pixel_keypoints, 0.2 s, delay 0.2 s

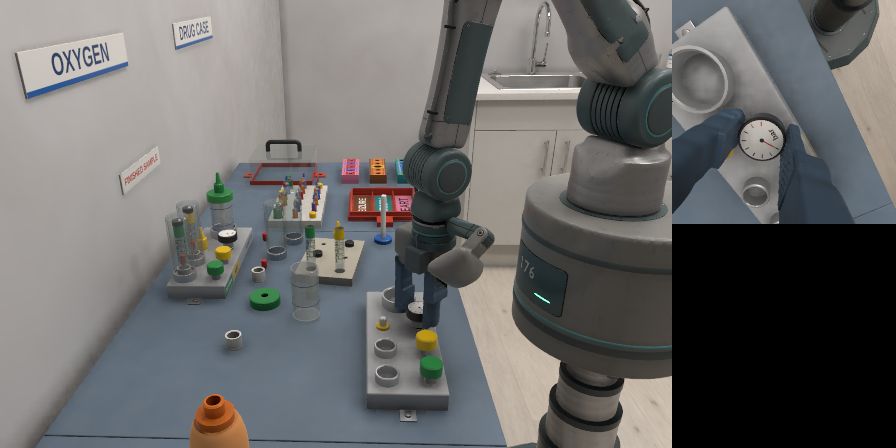R 148 150 880, 2 92 40, 65 29 -70, 40. Base. Camera 549, -2 -92 -40

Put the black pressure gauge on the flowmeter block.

R594544504579633501604653507 B500500500
